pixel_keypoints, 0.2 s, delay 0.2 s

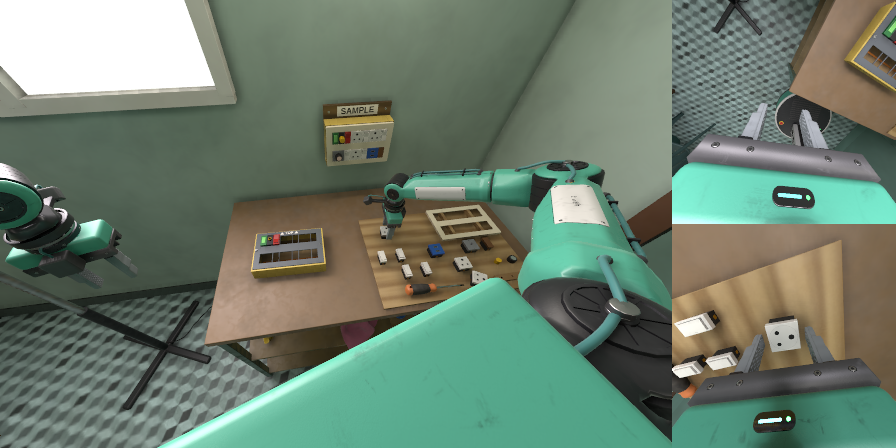R 199 21 869, 1 66 75, -5 -75 66, 60. L -434 101 437, -1 66 75, 92 -30 27, 48. Base. Head -24 49. Camera 713, 0 -66 -75

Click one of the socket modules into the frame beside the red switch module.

R556474500551513516549501485 L222520500298567500257585500 B500500500 E501500
